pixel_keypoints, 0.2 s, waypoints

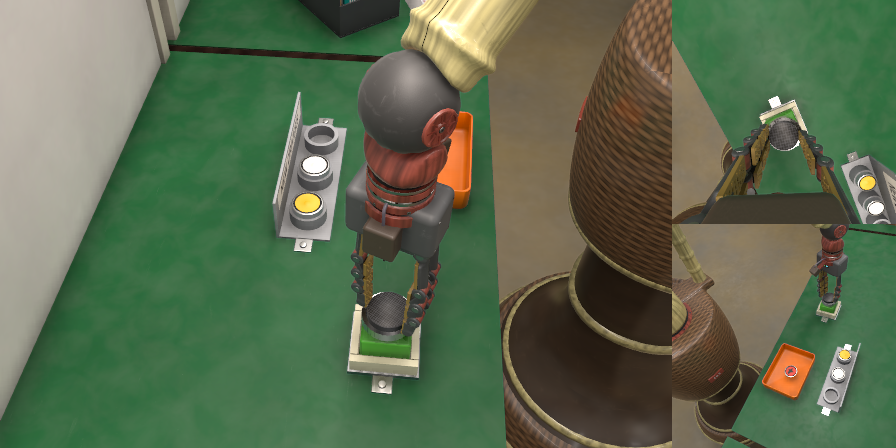R 59 84 773, 0 66 75, -89 -34 30, 47. Camera 738, -1 -65 -76

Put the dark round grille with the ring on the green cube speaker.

R558508502577629503527598501
